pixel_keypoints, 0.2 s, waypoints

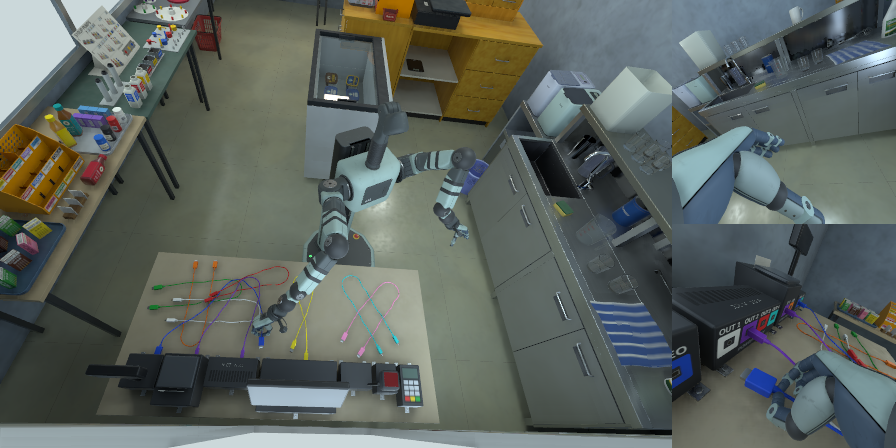R -302 451 1232, -10 86 50, -99 -7 -9, 0, tips 15 30 91, 16 44 92, 6 37 54, -8 35 48. L 599 81 1482, 9 82 57, -87 35 -36, 81, tips 13 10 103, 18 -89 104, 3 -89 105, -11 -90 102. Base. Camera 1336, 12 -55 -83

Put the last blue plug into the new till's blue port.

R430635492434668493426666492t501505498i501495497m500500500r500500500 L625493500614529500629518500 B500500500
